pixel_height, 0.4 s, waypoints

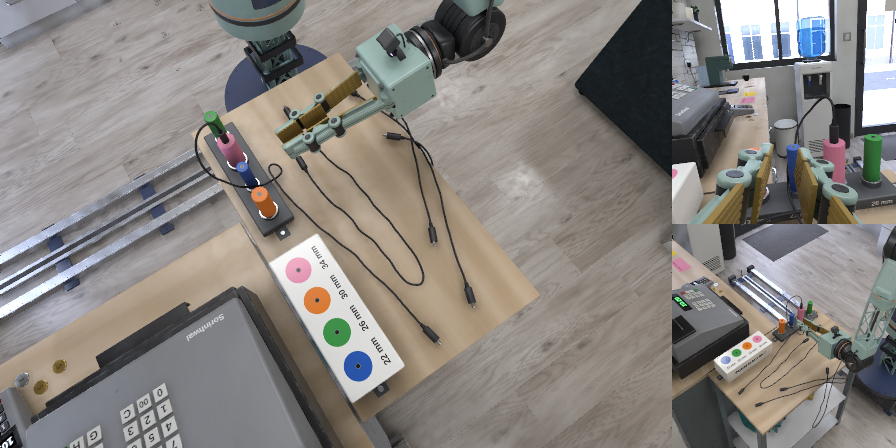R -97 568 354, -86 23 -46, -41 22 89, 27. Camera 705, -4 94 33, 100 4 0

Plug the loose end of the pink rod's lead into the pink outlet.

R332167143486528461500
